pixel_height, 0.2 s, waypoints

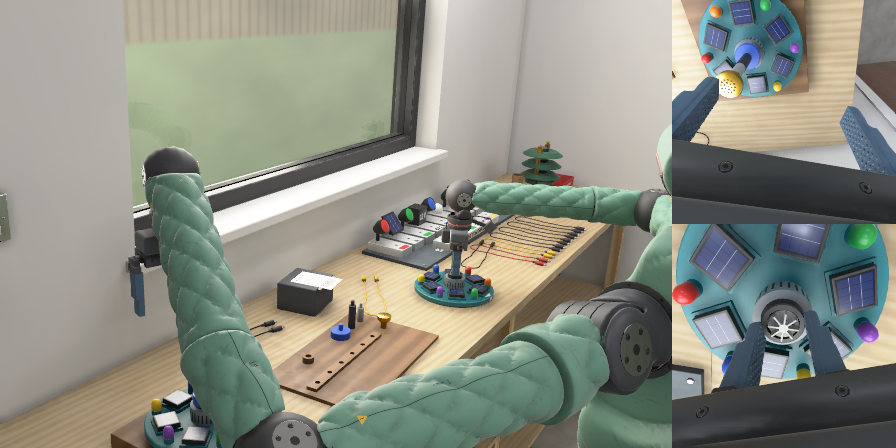R 358 733 1857, 0 100 0, -13 0 -99, 36. L -242 495 1075, 0 100 0, -81 0 -59, 110. Base. Camera 804, 1 31 95, 100 -4 0

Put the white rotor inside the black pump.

R455267073 L175298309500500500500 B500500500
